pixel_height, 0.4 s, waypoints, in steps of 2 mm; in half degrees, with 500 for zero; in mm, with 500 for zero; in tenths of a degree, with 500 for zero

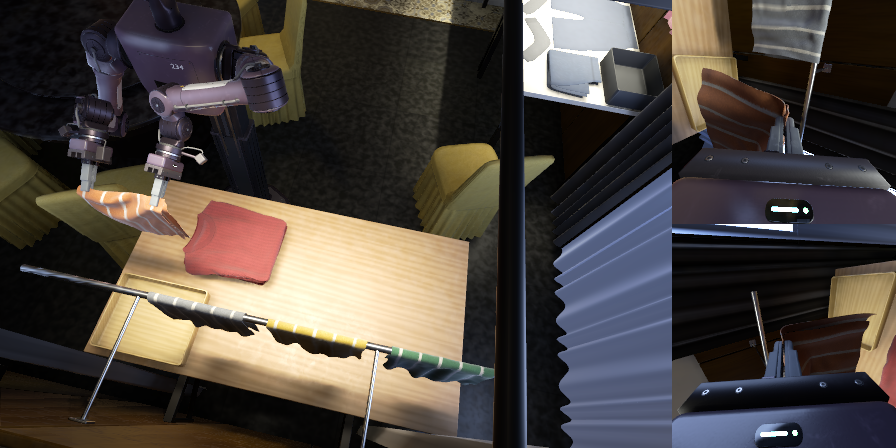R -637 933 569, -12 46 -88, 10 89 45, 3. L -445 932 527, -25 46 -85, -9 -89 -45, 2. Base. Camera 2265, 4 89 45, 100 -4 0

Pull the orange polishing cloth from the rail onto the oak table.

R103202620509499498502 L167216620509500498498 B500500500
